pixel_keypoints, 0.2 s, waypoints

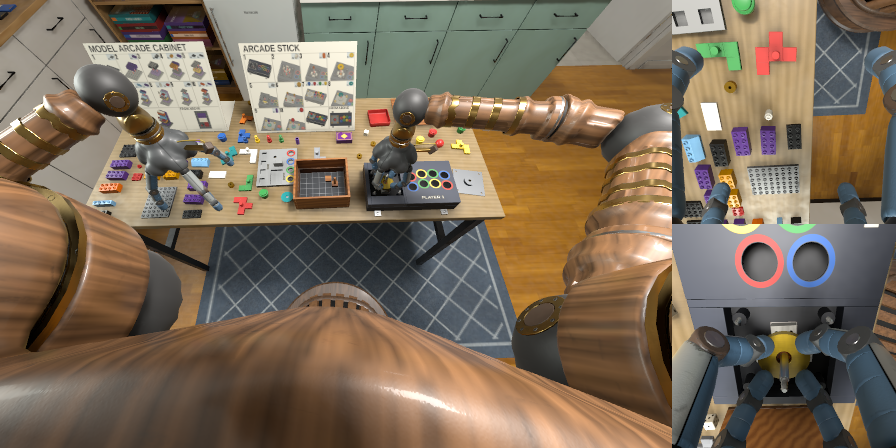R 177 -157 788, 0 42 91, -69 66 -30, 38, tips 0 -27 178, 30 -1 179, 1 31 179, -30 0 179. L -410 -123 661, 0 41 91, 69 66 -30, 195, tips 0 110 179, 110 0 179, 0 -110 179, -110 0 179. Base. Camera 1521, 0 -41 -91

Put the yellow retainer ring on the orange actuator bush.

R557398503552428500545439506t500506497i489501495m499490496r511500495 L334395499381471500344406500 B500500500
